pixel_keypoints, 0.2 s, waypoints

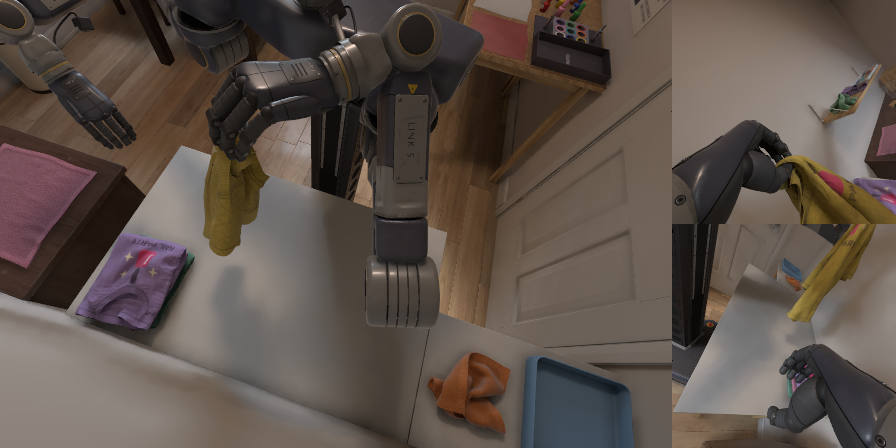R -503 -219 721, -7 41 91, 77 60 -21, 50, tips 15 14 124, 21 79 125, 4 79 125, -13 80 122, -28 81 109. L -130 -110 389, -66 55 52, 62 0 79, 1, tips 14 -43 122, 21 -59 125, 4 -58 124, -13 -55 122, -28 -56 109. Base. Camera 1615, 7 -41 -91

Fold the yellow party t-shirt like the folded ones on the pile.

R252296499276345500296372498t500500500m500499500r500500500l500500500 L452251500403371495392367504t502494498i500507498m500503499r500500500l500500500 B462538528
